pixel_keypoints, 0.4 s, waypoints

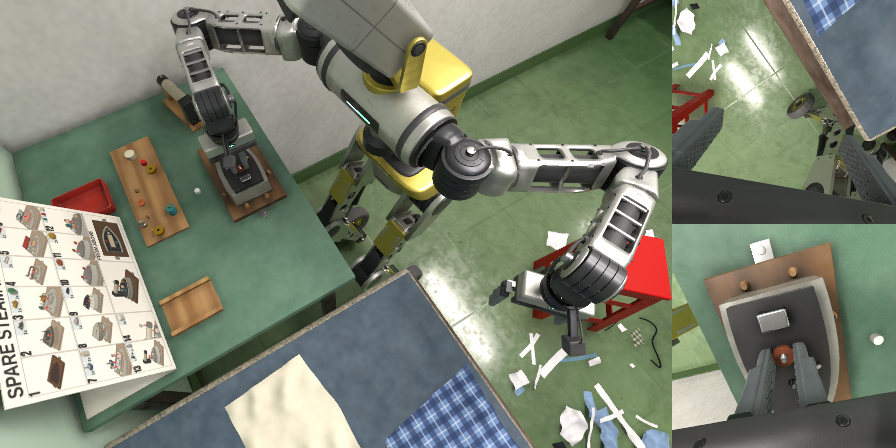R -236 -142 921, 2 43 90, -88 44 -19, 19. L 357 160 711, 1 43 90, -95 -27 14, 110. Base. Camera 863, -1 -43 -90

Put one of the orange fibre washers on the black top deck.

R390369510407413507399418511 L721600500 B500500500
